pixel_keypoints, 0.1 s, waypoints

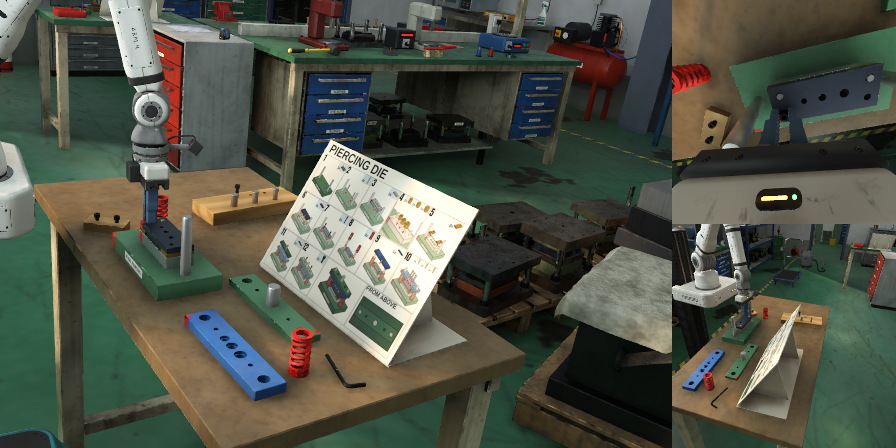R -377 -18 1443, -11 92 37, 45 38 -81, 12. Base. Camera 652, 11 -92 -37

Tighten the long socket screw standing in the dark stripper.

R315400499309479498322489501 B500500500
